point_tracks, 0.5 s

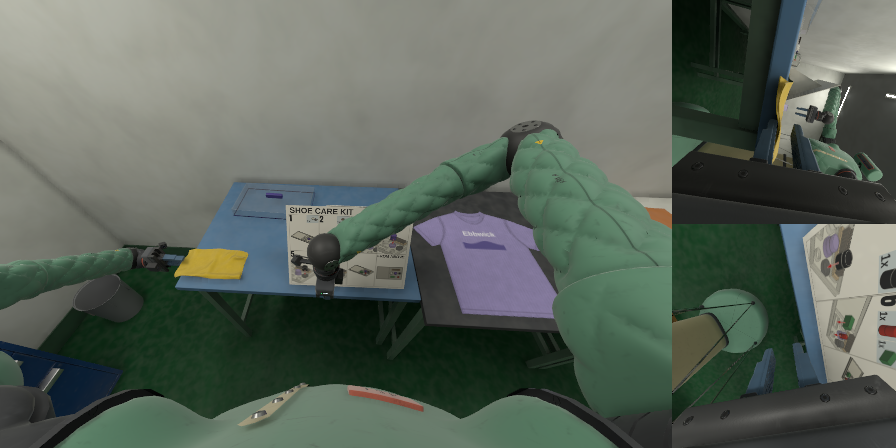R -26 204 686, 0 66 75, 8 -74 66, 26. L -607 145 887, 100 4 1, 3 -66 -75, 21. Base. Head 0 48. Camera 774, 0 -66 -75
0: (325.6, 269.8, 0.596)
1: (325.8, 296.9, 0.671)
2: (327.4, 282.8, 0.701)
10: (151.3, 258.4, 0.886)
11: (179.3, 256.9, 0.872)
12: (184.2, 262.5, 0.903)
base: (0.000, 0.000, 0.000)
head: (-0.002, 0.839)

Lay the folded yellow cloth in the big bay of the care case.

0: (325.6, 269.8, 0.596)
1: (325.9, 297.0, 0.671)
2: (327.4, 282.8, 0.701)
10: (151.7, 258.9, 0.889)
11: (181.0, 258.9, 0.883)
12: (183.4, 261.6, 0.898)
